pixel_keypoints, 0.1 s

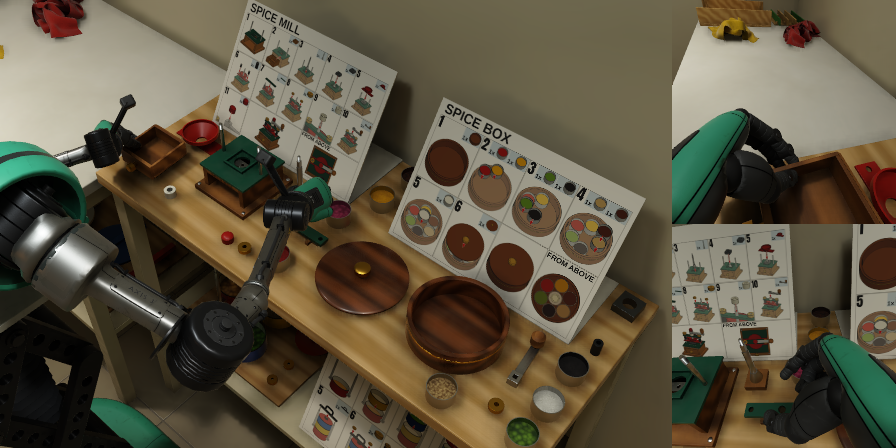R -79 -51 1574, -39 10 92, 82 -41 39, 24, tips 15 20 125, 15 74 125, 7 43 74, -10 40 66, -21 39 60. L -447 -180 1799, 41 14 90, 77 47 -43, 0, tips 15 -39 124, 24 -53 125, 5 -53 126, -10 -42 56, -22 -42 51. Base. Camera 1231, 0 -69 -72

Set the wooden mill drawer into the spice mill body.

R481446500448467499469451501t500500500i500500500m500500500r500500500l500500499 L261357493301380493295374493t504469485i497513494m499515492r500500500l500500500 B500500500
